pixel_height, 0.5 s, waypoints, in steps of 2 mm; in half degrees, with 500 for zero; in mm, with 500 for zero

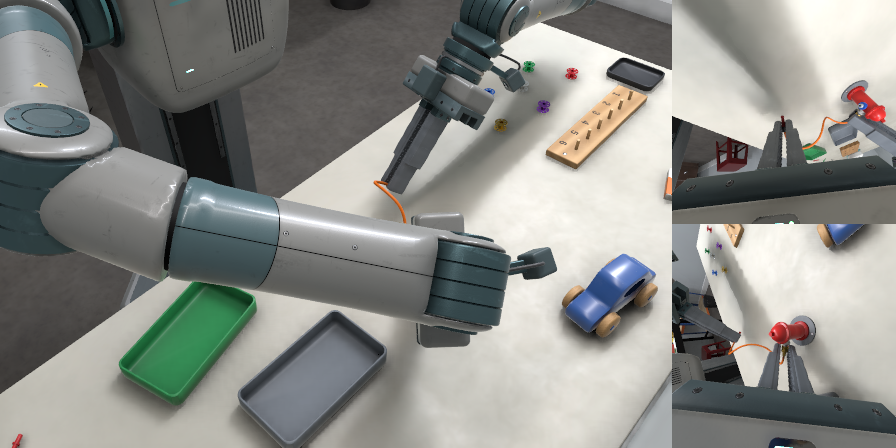R 83 600 486, -1 76 65, 2 65 -76, 13. L 61 597 656, -49 78 -38, 43 -17 -89, 8. Camera 1429, -3 72 69, 100 4 0

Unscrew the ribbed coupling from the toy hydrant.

R422273416503500500499 L394180416500500500492
